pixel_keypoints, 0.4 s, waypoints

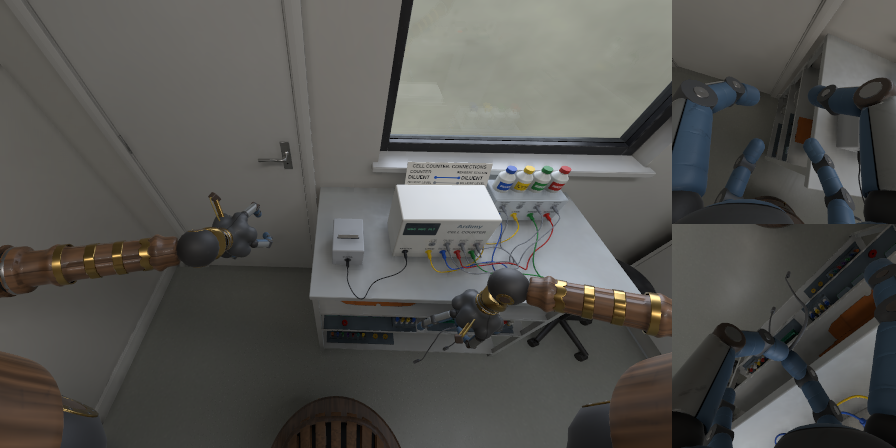R 375 319 823, -4 63 77, 3 -77 63, 0, tips 0 -7 164, 116 0 177, 0 10 164, -116 0 177. L -269 15 850, 8 -13 99, 44 -89 -15, 80, tips 0 50 179, 50 0 179, 0 -50 179, -49 0 179. Base. Head 0 50. Camera 1754, 0 -64 -77

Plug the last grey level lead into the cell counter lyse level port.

R679590343653629356649613367t500506495i500500500m500491493r500500500 L418494455436477479431529444t500500500i500500500m500500500r500500500
